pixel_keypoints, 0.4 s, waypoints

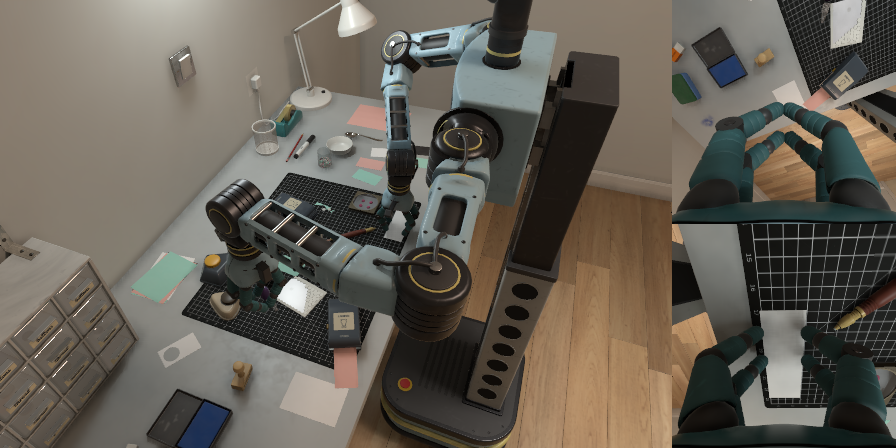R 173 3 1368, 5 72 70, -92 -24 31, 38, tips 19 -29 131, 19 25 131, -19 28 131, -19 -27 131. L -137 134 862, 5 71 70, 74 -50 46, 0, tips 18 6 131, 19 -7 130, -19 -6 130, -19 7 130. Camera 1740, -4 -72 -70

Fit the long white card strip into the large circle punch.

R561452500568503501551497499i500494499m500500500r500506498 L412543500t500498499i500503498m500503498r500497499
